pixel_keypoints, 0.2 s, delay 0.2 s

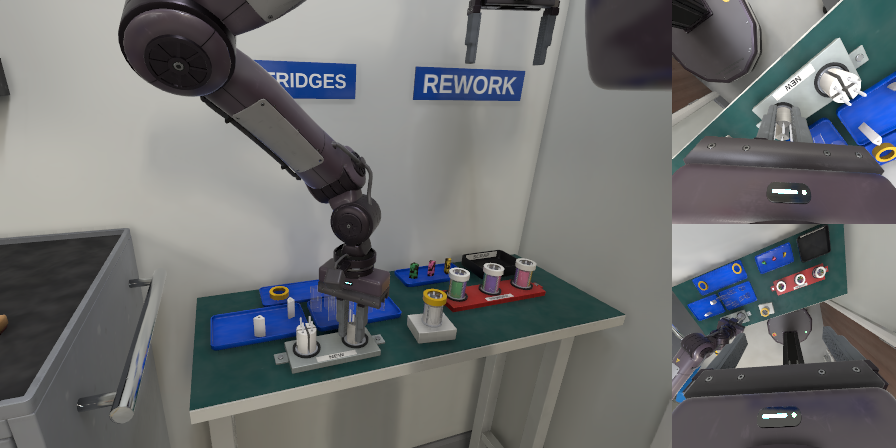R 287 -283 623, -2 94 34, 100 -1 8, 110. L 27 187 646, -2 94 34, -89 -17 42, 20. Base. Camera 439, 2 -94 -34

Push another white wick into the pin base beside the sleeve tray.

R680134500 L517566500502651503527663498 B500500500
